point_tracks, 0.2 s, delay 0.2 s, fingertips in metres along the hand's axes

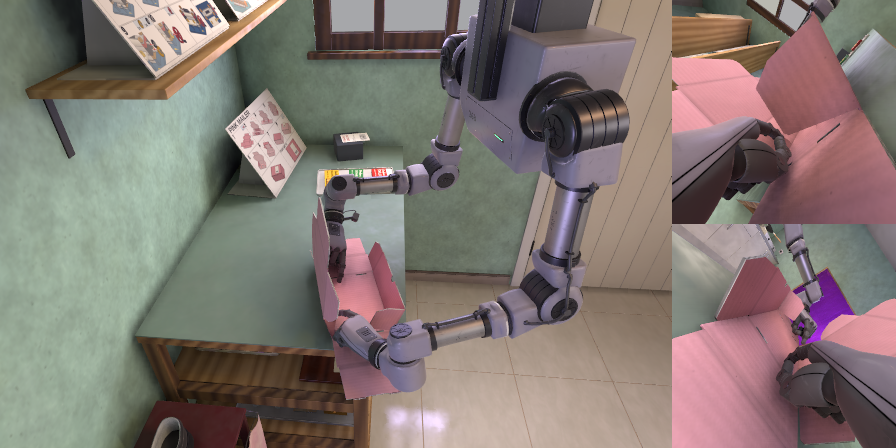R -17 134 1288, -27 93 26, 24 32 -91, 0, tips 33 78 94, 27 111 121, 5 40 64, -11 38 58, -27 36 54. L 20 282 1078, -48 43 76, 39 88 -25, 0, tips 32 -78 95, 27 -111 121, 5 -40 64, -11 -38 58, -27 -36 54. Base. Camera 1653, -4 -81 -58
0: (340.4, 230.9, 1.257)
1: (328.4, 267.3, 1.297)
2: (330.0, 270.1, 1.279)
3 thumb: (0.033, 0.078, 0.094)
4 index: (0.027, 0.111, 0.121)
5 middle: (0.005, 0.040, 0.064)
6 ring: (-0.011, 0.038, 0.058)
7 little: (-0.027, 0.036, 0.054)
10: (369.9, 325.8, 0.986)
11: (345.0, 342.0, 1.075)
12: (341.7, 334.2, 1.080)
13 thumb: (0.032, -0.078, 0.095)
14 index: (0.027, -0.111, 0.121)
15 middle: (0.005, -0.040, 0.064)
16 ring: (-0.011, -0.038, 0.058)
17 little: (-0.027, -0.036, 0.054)
base: (0.000, 0.000, 0.000)

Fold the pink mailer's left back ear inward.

0: (342.0, 233.9, 1.264)
1: (329.5, 268.7, 1.310)
2: (331.1, 272.0, 1.292)
4 index: (0.024, 0.079, 0.126)
10: (373.4, 327.5, 0.977)
11: (349.1, 344.1, 1.067)
12: (346.1, 336.0, 1.073)
13 thumb: (0.032, -0.078, 0.094)
14 index: (0.027, -0.110, 0.121)
